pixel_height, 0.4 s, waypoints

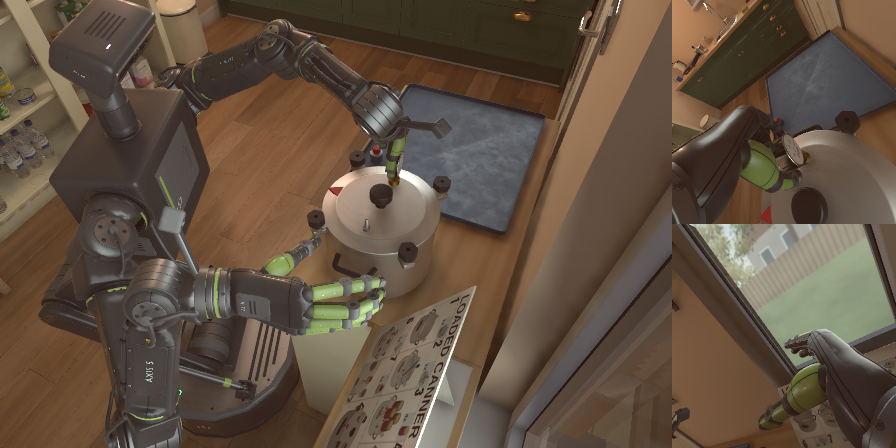R -13 487 345, 76 25 61, 65 -20 -73, 96, tips 15 -12 123, 21 106 124, 4 106 125, -13 107 122, -28 104 102. L 90 661 717, -1 100 1, -31 1 -95, 34, tips 15 -13 125, 15 -80 126, 7 -44 74, -10 -40 66, -22 -39 59. Base. Camera 898, -3 77 64, 100 4 0

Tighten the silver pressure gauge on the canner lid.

R341262412i500500500m500500500r500500500 L394160236500501501483t500488498i501513498m500500496r500500497l501500497 B500500500
